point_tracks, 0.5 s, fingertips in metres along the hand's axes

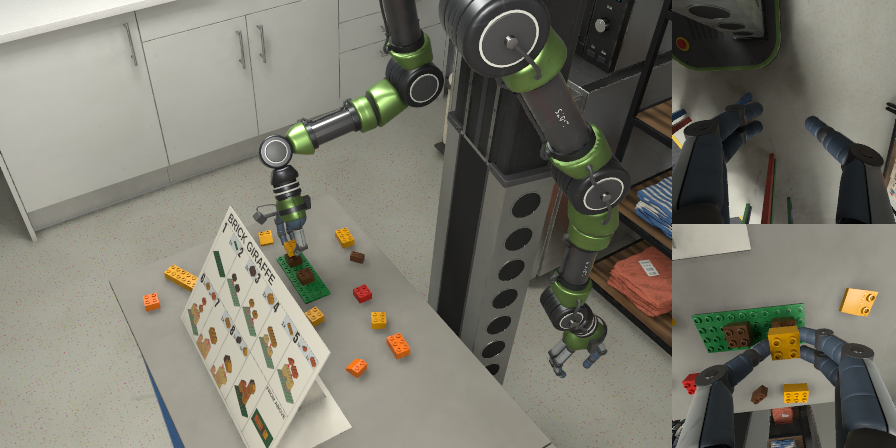R -99 48 1602, 0 71 70, -47 -62 63, 25, tips 0 -20 144, 12 22 146, -12 22 146. L 537 319 1559, 3 73 68, 98 -16 12, 46, tips 0 32 145, 12 -31 147, -12 -31 147. Base. Camera 1985, -2 -73 -68
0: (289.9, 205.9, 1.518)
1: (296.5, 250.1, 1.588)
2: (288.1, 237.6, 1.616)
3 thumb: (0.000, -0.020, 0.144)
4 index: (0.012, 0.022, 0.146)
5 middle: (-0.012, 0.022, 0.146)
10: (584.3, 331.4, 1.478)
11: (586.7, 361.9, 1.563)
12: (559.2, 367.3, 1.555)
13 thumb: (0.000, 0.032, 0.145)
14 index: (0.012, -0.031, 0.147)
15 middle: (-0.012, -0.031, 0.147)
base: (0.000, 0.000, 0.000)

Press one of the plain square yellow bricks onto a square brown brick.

0: (290.3, 211.1, 1.528)
1: (295.4, 252.7, 1.602)
2: (289.8, 244.4, 1.621)
3 thumb: (0.000, 0.004, 0.134)
4 index: (0.012, 0.001, 0.138)
5 middle: (-0.012, 0.000, 0.138)
10: (584.3, 331.4, 1.478)
11: (586.7, 362.0, 1.563)
12: (559.3, 367.3, 1.555)
